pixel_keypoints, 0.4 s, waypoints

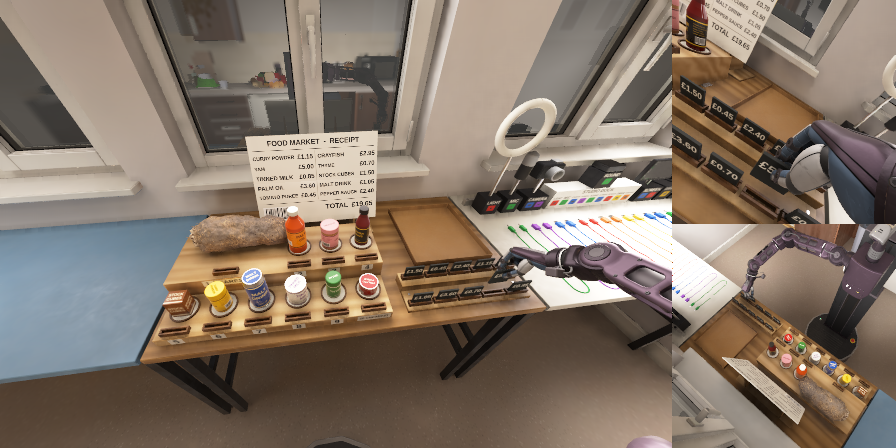R 455 131 606, -21 72 66, -13 -69 71, 0, tips 12 32 104, 20 45 106, 4 45 105, -9 34 51, -18 33 46. Base. Head -8 40. Camera 612, 0 -76 -65

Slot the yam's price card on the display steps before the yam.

R670513463638563472635557463t502515494i498493497m500494497r500500497l500500498 B500500500
